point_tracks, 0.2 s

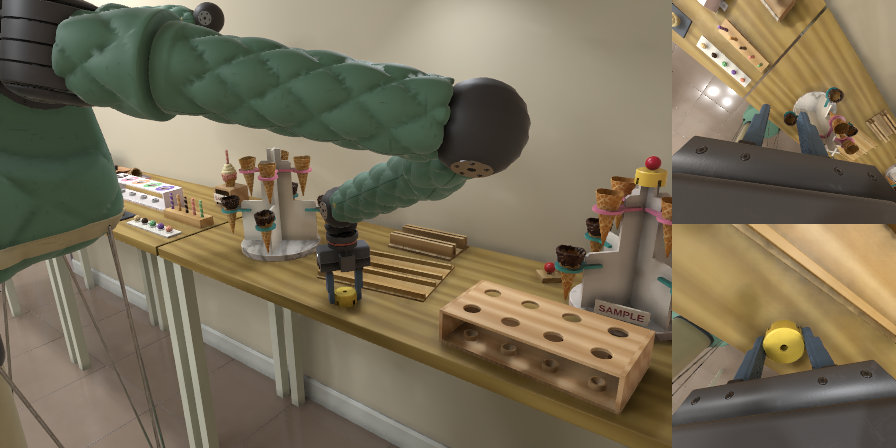R 20 160 1158, 5 94 33, 97 -12 19, 50. L -356 -392 1546, 4 94 33, 99 1 -14, 39. Base. Camera 555, -4 -94 -33
0: (341.6, 244.7, 1.118)
1: (328.8, 296.6, 1.151)
2: (359.2, 292.0, 1.165)
10: (211.5, 50.1, 1.506)
11: (225.6, 92.1, 1.542)
12: (206.9, 92.6, 1.550)
base: (0.000, 0.000, 0.000)

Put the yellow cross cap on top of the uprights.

0: (341.6, 242.5, 1.117)
1: (330.8, 294.2, 1.150)
2: (357.1, 290.3, 1.162)
10: (211.5, 50.1, 1.506)
11: (225.6, 92.0, 1.541)
12: (206.9, 92.6, 1.550)
